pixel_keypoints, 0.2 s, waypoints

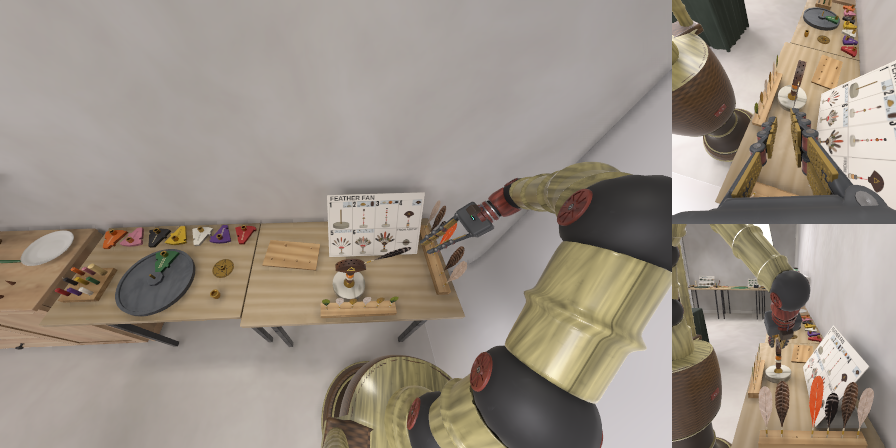R 312 70 741, -68 55 48, -32 -81 48, 22. Base. Camera 939, 0 -62 -79

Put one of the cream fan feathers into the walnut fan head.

R630498498602540503593524499
